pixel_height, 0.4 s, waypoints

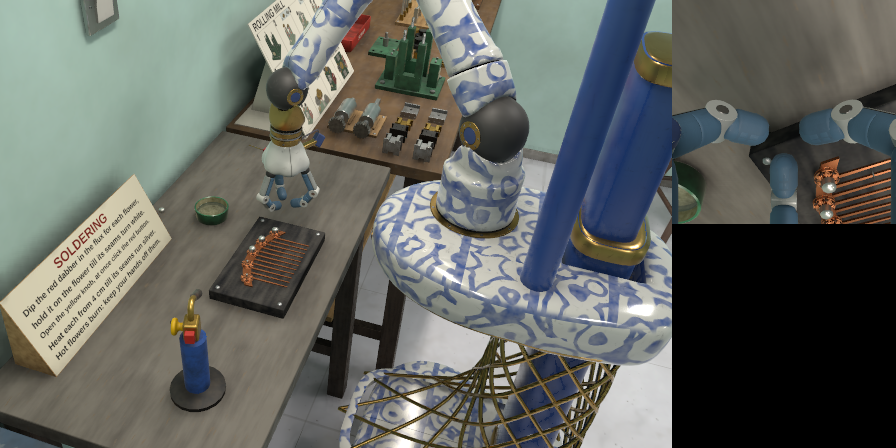R -53 774 1057, 0 100 -1, 30 -1 -95, 23, tips 0 -19 133, 17 9 133, -17 10 133. Base. Camera 821, 4 61 79, 100 -6 0

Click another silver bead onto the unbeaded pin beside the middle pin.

R301188031500499500500t500500500i500500500m500500500 B500500500
